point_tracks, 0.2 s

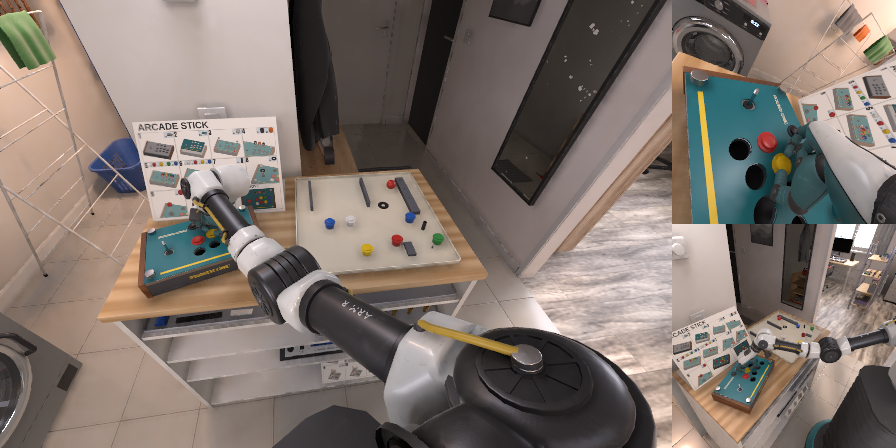R -346 27 773, -2 73 69, -93 -27 26, 11, tips 18 28 106, 18 63 107, 7 45 63, -10 43 56, -22 42 51. Base. Head -38 42. Camera 611, 1 -73 -68
0: (198.4, 199.2, 0.691)
1: (216.5, 234.2, 0.769)
2: (207.7, 231.2, 0.777)
3: (0.018, 0.028, 0.106)
4: (0.018, 0.063, 0.107)
5: (0.007, 0.045, 0.063)
6: (-0.010, 0.043, 0.056)
7: (-0.022, 0.042, 0.051)
base: (0.000, 0.000, 0.000)
head: (-0.662, 0.733)

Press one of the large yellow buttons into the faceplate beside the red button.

0: (200.1, 203.0, 0.699)
1: (218.2, 237.7, 0.776)
2: (209.0, 234.6, 0.785)
3: (0.018, 0.026, 0.106)
4: (0.018, 0.065, 0.107)
5: (0.007, 0.044, 0.063)
6: (-0.010, 0.042, 0.056)
7: (-0.021, 0.041, 0.052)
